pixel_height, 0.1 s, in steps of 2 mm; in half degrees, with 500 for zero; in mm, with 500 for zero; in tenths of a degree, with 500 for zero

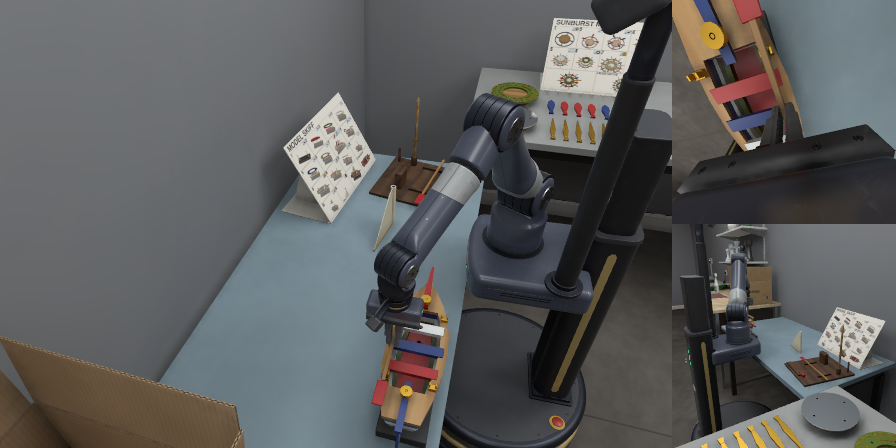R 87 880 664, 0 100 -1, -96 0 29, 7. Base. Camera 1788, -3 64 77, 100 4 0

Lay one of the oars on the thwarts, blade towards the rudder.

R392339451501500501493 B500500500
